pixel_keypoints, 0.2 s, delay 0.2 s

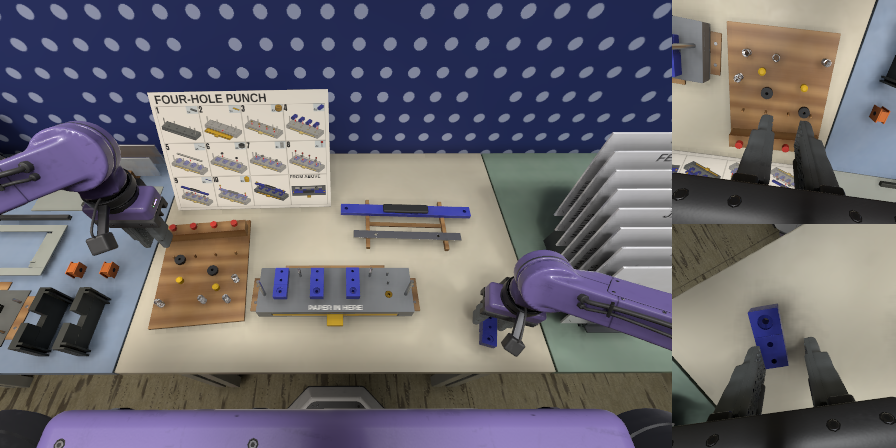R 320 199 660, -1 54 84, -96 -23 14, 40. L -327 26 577, 0 54 84, -100 0 0, 23. Base. Head 0 57. Camera 717, 0 -54 -84

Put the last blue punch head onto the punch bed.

R684619508671652506642640508 L283460501 B500500500
